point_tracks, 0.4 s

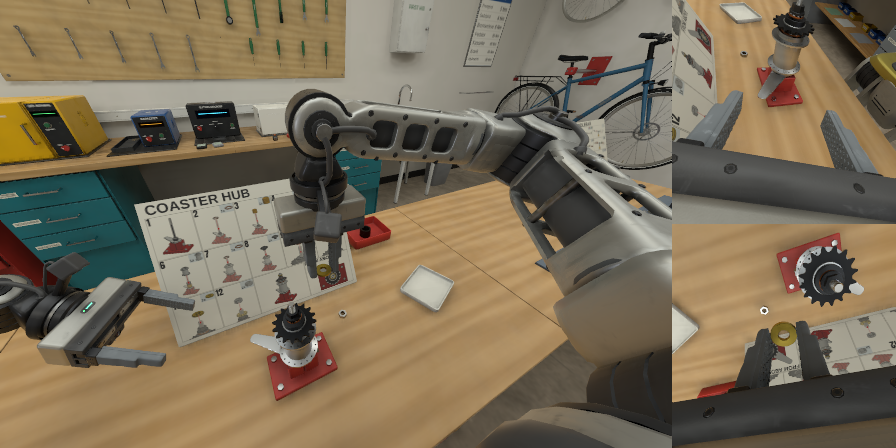R -21 66 355, 0 82 57, -93 21 -31, 25. L -258 165 353, 93 28 25, 6 56 -83, 79. Base. Camera 475, 0 -83 -56
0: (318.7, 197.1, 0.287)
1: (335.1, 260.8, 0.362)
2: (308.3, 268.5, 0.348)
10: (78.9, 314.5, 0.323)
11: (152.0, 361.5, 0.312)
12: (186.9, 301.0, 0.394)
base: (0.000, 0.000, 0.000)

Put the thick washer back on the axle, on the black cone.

0: (278.9, 220.0, 0.256)
1: (301.7, 286.0, 0.328)
2: (278.8, 293.0, 0.318)
10: (78.9, 314.6, 0.322)
11: (152.2, 361.6, 0.312)
12: (186.9, 301.0, 0.394)
